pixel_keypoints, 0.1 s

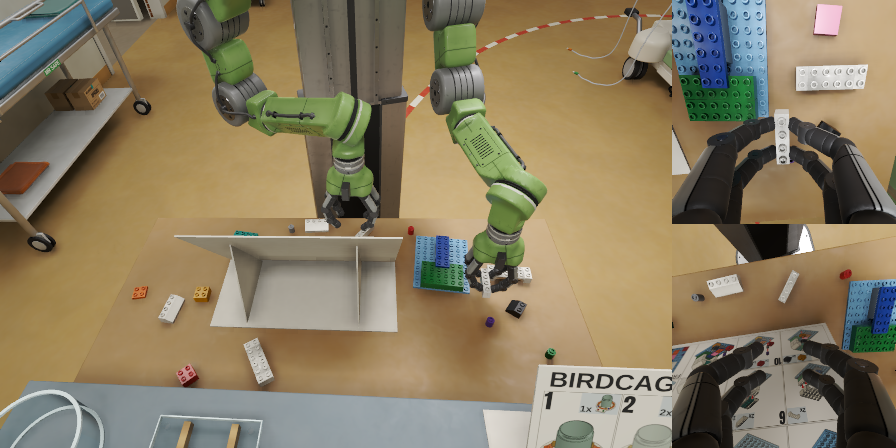R 36 -13 890, 7 68 73, 98 10 -18, 43, tips 19 -30 146, 18 29 146, -18 29 146, -18 -30 146. L 324 120 863, 8 68 73, 98 9 -19, 9, tips 18 10 147, 18 -15 147, -18 -13 146, -18 12 146. Base. Camera 802, -7 -68 -73

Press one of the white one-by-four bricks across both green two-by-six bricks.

R513428500502488499528492501i500500500m500500500r500500500 L642510530636565528627564526t500476487i500535480m500533481r500470483
